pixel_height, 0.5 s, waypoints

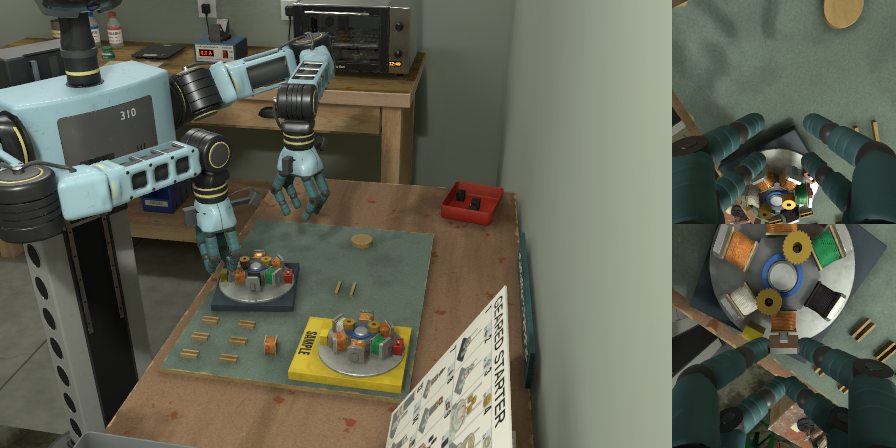R -220 641 1081, 2 100 0, 48 -1 -88, 18, tips 19 -17 130, 19 17 130, -19 6 130, -19 -3 131. L -75 604 1229, 0 100 0, 84 0 -54, 30, tips 18 23 131, 19 -23 131, -19 -23 131, -19 23 131. Base. Camera 733, 0 46 89, 100 1 0

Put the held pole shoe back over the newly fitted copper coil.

R220269077500500500485t500529485i499456465m500461464r500540461 L301207129500500500499t500500500i500501500m500500500r500499500 B500500500
